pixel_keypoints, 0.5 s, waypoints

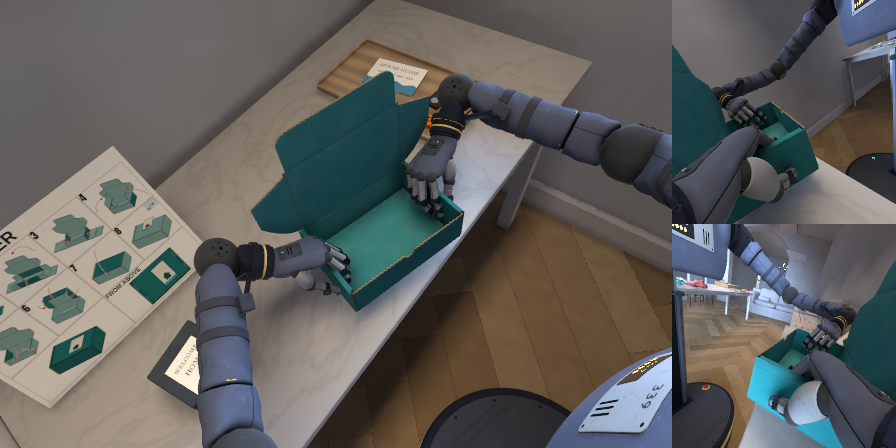R 201 -29 831, 19 89 42, -72 42 -55, 2, tips 22 36 125, 22 55 126, 4 51 125, -12 48 121, -27 50 109. L 4 111 783, 57 56 60, -77 62 15, 3, tips 22 -41 122, 21 -60 125, 4 -58 124, -12 -59 120, -30 -60 110. Base. Camera 811, -13 -53 -84

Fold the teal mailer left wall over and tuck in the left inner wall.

R593388510601474506596479510t494528488i498484493m501495498r500499500l500501500 L459536511496591509503583510t498482492i499511496m500501499r500500500l500500500 B494500477
